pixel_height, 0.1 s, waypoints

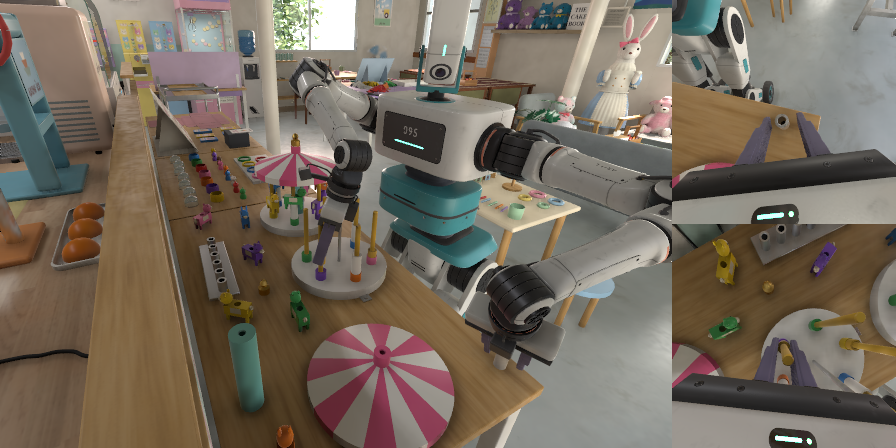R -27 459 679, -25 97 5, 18 -1 98, 20. L 326 513 446, 32 87 38, 76 0 -64, 47. Base. Camera 549, 1 48 88, 100 -2 0

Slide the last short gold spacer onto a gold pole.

R319263065500500500480 L504354032500500500500 B500500500
